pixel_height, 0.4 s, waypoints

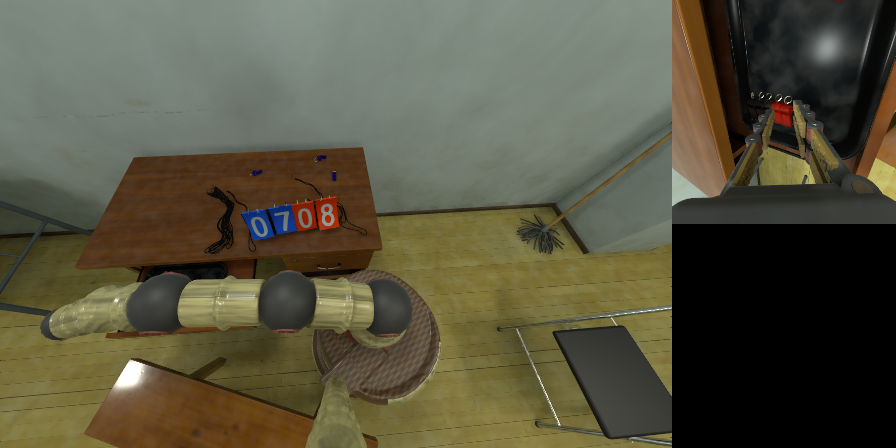R -696 877 199, -4 89 45, 11 45 -89, 31. Base. Camera 937, 1 86 51, 100 -1 0

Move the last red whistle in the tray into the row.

R169297078475445479510 B500500500
